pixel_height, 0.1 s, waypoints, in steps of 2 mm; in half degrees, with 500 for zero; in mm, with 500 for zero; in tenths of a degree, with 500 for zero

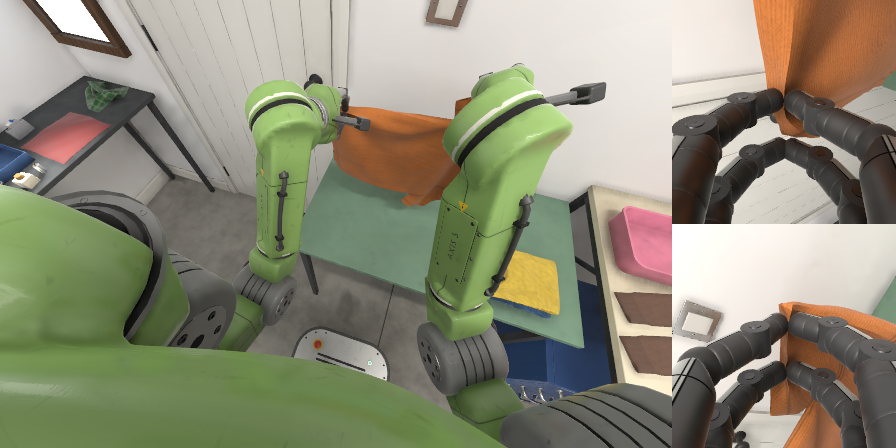R 269 253 374, 48 38 79, 31 77 -56, 0, tips 18 -4 148, 18 11 147, -18 8 147, -18 -6 147. L -2 339 459, 25 53 81, -16 85 -50, 0, tips 18 7 147, 18 -8 148, -18 -3 146, -18 6 146. Base. Camera 1564, 0 87 49, 100 0 0

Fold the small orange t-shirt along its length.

R501097655499500500501t500530479i500460473m500460471r500540470 L334110612499500500500t500471483i500542470m500537472r500464474 B446500500
